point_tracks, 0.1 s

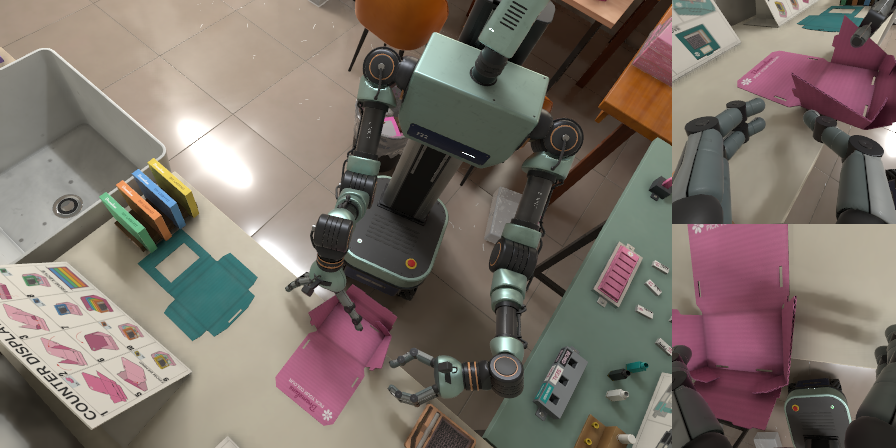R -30 204 1014, -11 79 60, -82 -41 40, 126, tips 0 -99 128, 12 100 130, -12 98 131. L 136 347 953, -95 12 29, 8 -80 60, 40, tips 0 29 145, 12 -28 147, -12 -28 147. Base. Camera 1039, 12 -45 -89
0: (327.4, 271.6, 0.942)
1: (347.7, 323.2, 0.984)
2: (298.9, 293.1, 1.043)
3: (0.000, -0.099, 0.128)
4: (0.012, 0.100, 0.130)
5: (-0.012, 0.098, 0.131)
10: (449.6, 375.4, 0.919)
11: (395.0, 363.0, 0.971)
12: (395.2, 389.8, 0.936)
13: (0.000, 0.029, 0.145)
14: (0.012, -0.028, 0.147)
15: (-0.012, -0.028, 0.147)
base: (0.000, 0.000, 0.000)

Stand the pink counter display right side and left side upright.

0: (327.5, 271.8, 0.942)
1: (347.6, 323.3, 0.984)
2: (298.9, 293.1, 1.043)
3: (0.000, -0.102, 0.125)
4: (0.012, 0.101, 0.130)
5: (-0.012, 0.101, 0.129)
10: (449.5, 375.5, 0.919)
11: (395.0, 363.1, 0.971)
12: (395.2, 389.8, 0.936)
15: (-0.012, -0.027, 0.146)
